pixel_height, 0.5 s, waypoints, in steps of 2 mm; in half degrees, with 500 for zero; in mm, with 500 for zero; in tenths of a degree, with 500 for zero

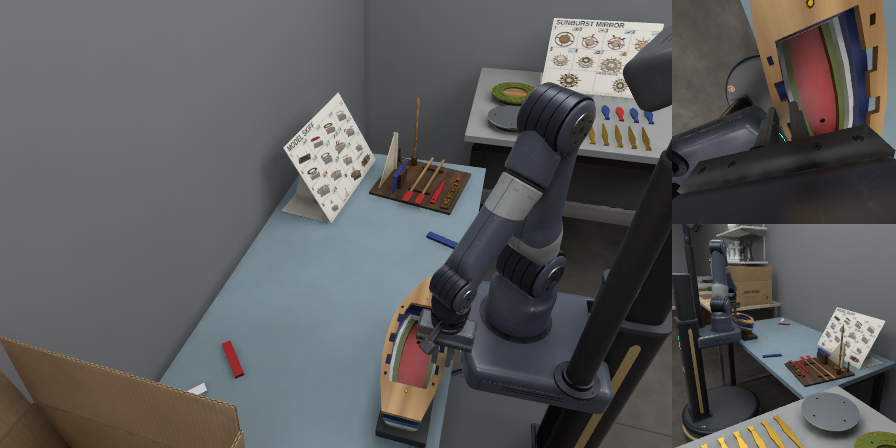R 187 898 622, 0 100 0, -94 0 34, 17. Base. Camera 1788, -3 64 77, 100 4 0

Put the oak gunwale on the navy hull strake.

R440362437500500500483 B500500500
